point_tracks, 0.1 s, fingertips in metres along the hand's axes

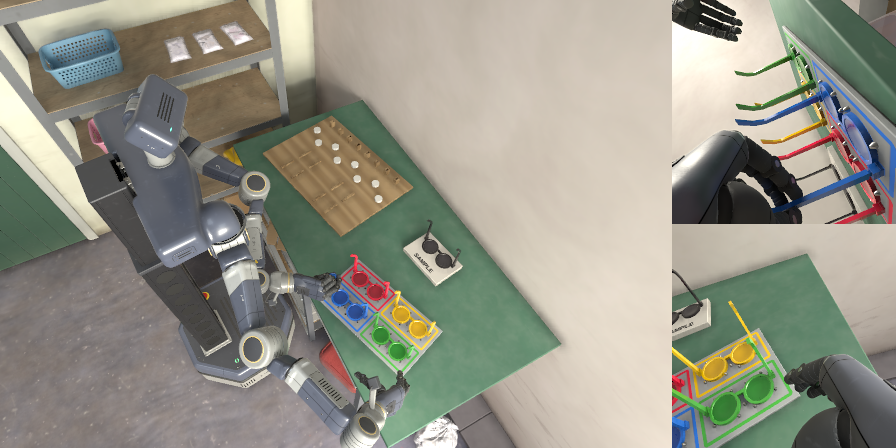R 116 402 1112, -22 -21 95, 96 10 25, 96, tips 15 -12 123, 21 106 124, 4 106 125, -13 107 122, -28 104 102. L -3 167 1296, 73 -38 57, -67 -58 46, 2, tips 15 -36 124, 24 -52 126, 6 -54 125, -10 -40 63, -21 -39 57. Base. Camera 1274, 0 -55 -83
0: (394.9, 402.8, 0.998)
1: (357.9, 374.4, 1.098)
2: (399.0, 374.9, 1.126)
3 thumb: (0.015, -0.012, 0.123)
4 index: (0.021, 0.106, 0.124)
5 middle: (0.004, 0.106, 0.125)
6 ring: (-0.013, 0.107, 0.122)
7 little: (-0.028, 0.104, 0.102)
10: (304.0, 295.9, 1.228)
11: (331.5, 274.8, 1.301)
12: (336.3, 279.4, 1.291)
13 thumb: (0.015, -0.036, 0.124)
14 index: (0.024, -0.052, 0.126)
15 middle: (0.006, -0.054, 0.125)
16 ring: (-0.010, -0.040, 0.063)
17 little: (-0.021, -0.039, 0.057)
base: (0.000, 0.000, 0.000)

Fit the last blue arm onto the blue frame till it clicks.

0: (395.0, 402.7, 0.998)
1: (358.0, 374.4, 1.098)
2: (399.0, 374.8, 1.126)
10: (303.8, 295.7, 1.228)
11: (331.7, 275.1, 1.301)
12: (336.0, 279.3, 1.291)
13 thumb: (0.016, -0.045, 0.121)
14 index: (0.023, -0.048, 0.124)
15 middle: (0.006, -0.050, 0.123)
17 little: (-0.021, -0.040, 0.057)
